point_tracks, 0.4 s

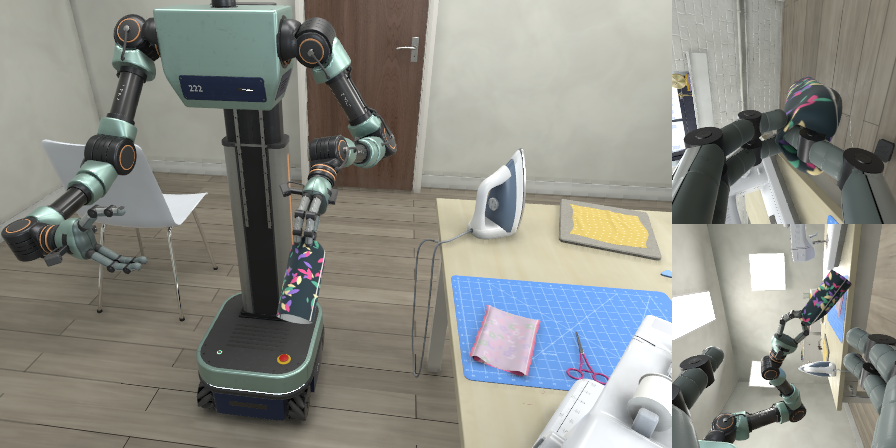R -414 28 913, 98 -2 -19, 11 88 47, 102, tips 0 -60 146, 12 59 147, -12 59 147. L -64 36 920, -21 85 -49, 8 51 85, 0, tips 0 7 143, 12 -6 142, -12 -5 142. Camera 1448, 0 -88 -48
0: (73.8, 237.9, 0.936)
1: (116.3, 209.9, 0.884)
2: (136.0, 263.0, 0.942)
3: (0.000, -0.060, 0.146)
4: (0.012, 0.059, 0.147)
5: (-0.012, 0.059, 0.147)
10: (316.6, 192.4, 0.979)
11: (303.5, 243.6, 0.929)
12: (302.1, 238.8, 0.912)
13: (0.000, 0.007, 0.143)
14: (0.012, -0.006, 0.142)
15: (-0.012, -0.005, 0.142)

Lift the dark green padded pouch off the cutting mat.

0: (85.2, 243.0, 0.977)
1: (114.8, 220.4, 0.900)
2: (145.7, 262.6, 0.979)
4: (0.012, 0.060, 0.147)
5: (-0.012, 0.060, 0.147)
10: (286.2, 189.8, 0.977)
11: (257.1, 235.7, 0.928)
12: (253.9, 229.9, 0.912)
13: (0.000, -0.004, 0.137)
14: (0.012, 0.005, 0.136)
15: (-0.012, 0.005, 0.136)
